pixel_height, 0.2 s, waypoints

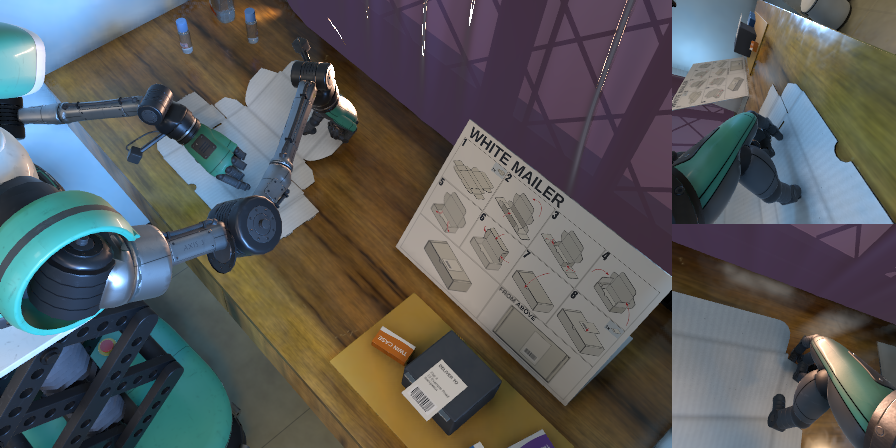R -25 1142 976, -36 93 -2, 88 34 33, 29, tips 16 16 107, 16 77 108, 6 44 74, -10 40 66, -21 39 60. L -214 1170 889, 34 90 29, -67 1 74, 49, tips 10 -2 123, 12 -87 125, 6 -44 73, -10 -41 64, -21 -39 58. Base. Camera 1185, 0 84 55, 100 0 0

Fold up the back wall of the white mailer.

R324133040500500500499t500500500i499500500m500500500l500500500 L234178000498500503498t506497501i502498501m500500500r500500499l499500499 B500500500
